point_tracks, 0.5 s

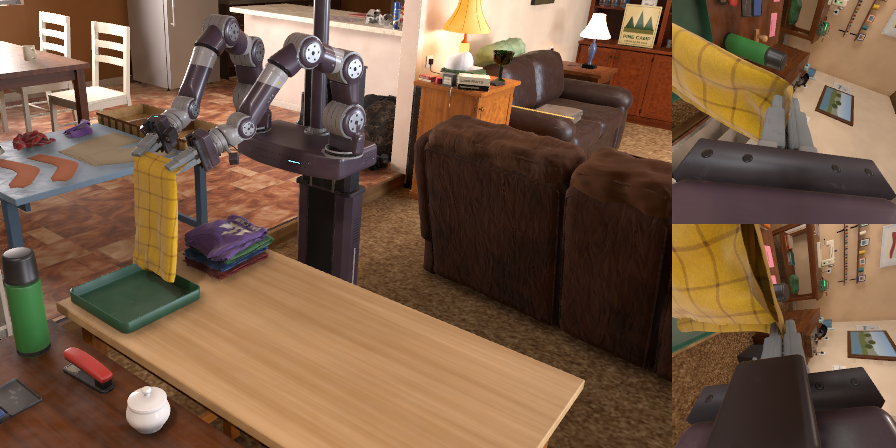R -516 -181 1687, -40 67 -63, -18 -73 -65, 6. L -413 -139 1622, -72 55 -42, -18 -74 -65, 7. Base. Camera 1711, 5 -91 -40
0: (164.2, 128.0, 1.763)
1: (140.4, 158.1, 1.695)
2: (136.6, 150.1, 1.678)
10: (209.5, 144.2, 1.672)
11: (169.4, 163.6, 1.614)
12: (173.1, 172.1, 1.631)
base: (0.000, 0.000, 0.000)

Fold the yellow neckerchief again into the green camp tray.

0: (165.9, 128.1, 1.772)
1: (142.0, 157.4, 1.704)
2: (139.0, 151.2, 1.690)
10: (211.2, 145.8, 1.683)
11: (171.3, 165.2, 1.624)
12: (175.0, 173.5, 1.642)
